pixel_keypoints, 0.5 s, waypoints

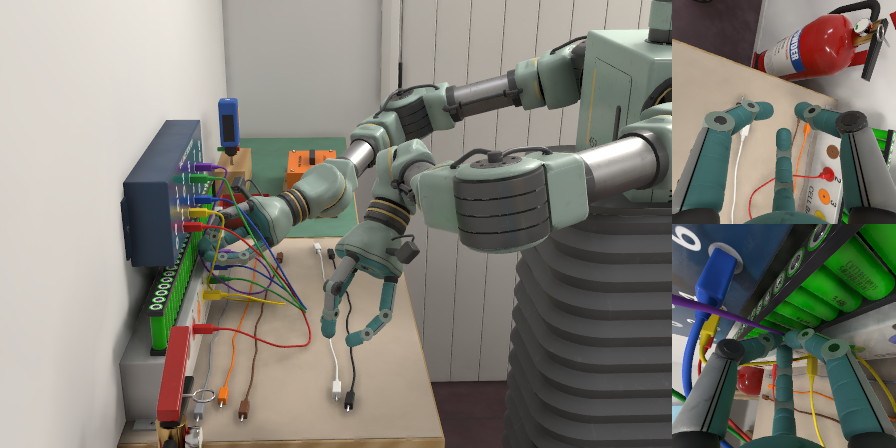R -205 42 1292, -79 42 -44, 19 85 48, 4, tips 0 -11 147, 9 4 146, -8 5 146. L 3 138 1056, -40 89 -22, -46 -40 -79, 27, tips 0 21 147, 18 -11 147, -18 -11 147. Base. Camera 635, 0 -93 -37

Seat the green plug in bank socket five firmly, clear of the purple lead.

R434498485369534484374556486t500500500i500502501m499499501 L537534500494648502508662498t500500500i500500500m500500500 B500500500
